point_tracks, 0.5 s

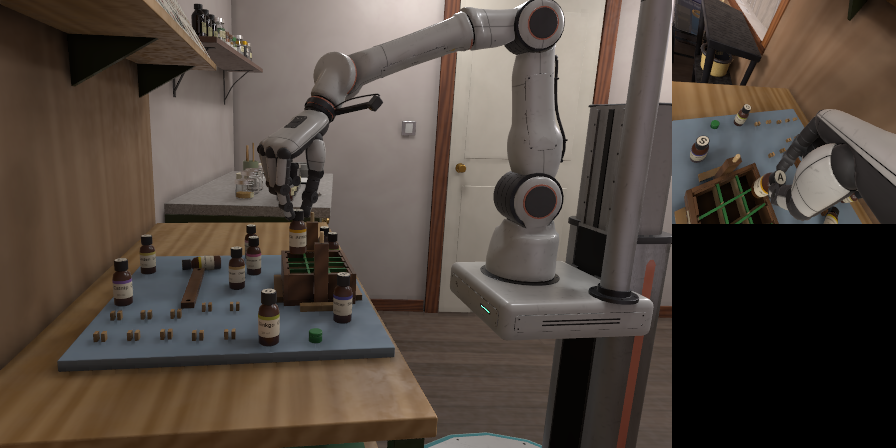R -77 -29 943, -2 98 22, -70 14 -70, 8, tips 21 44 176, 23 83 178, 9 64 90, -14 60 80, -31 59 72. Base. Camera 365, 2 -98 -21
0: (295.1, 145.7, 0.916)
1: (300.6, 207.2, 0.953)
2: (289.5, 209.0, 0.933)
3: (0.021, 0.044, 0.176)
4: (0.023, 0.083, 0.178)
5: (0.009, 0.064, 0.090)
6: (-0.014, 0.060, 0.080)
7: (-0.031, 0.059, 0.072)
base: (0.000, 0.000, 0.000)

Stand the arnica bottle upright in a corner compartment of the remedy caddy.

0: (297.7, 157.1, 0.897)
1: (301.2, 220.0, 0.928)
2: (293.3, 221.4, 0.914)
3: (0.023, 0.061, 0.172)
4: (0.025, 0.067, 0.172)
6: (-0.014, 0.060, 0.079)
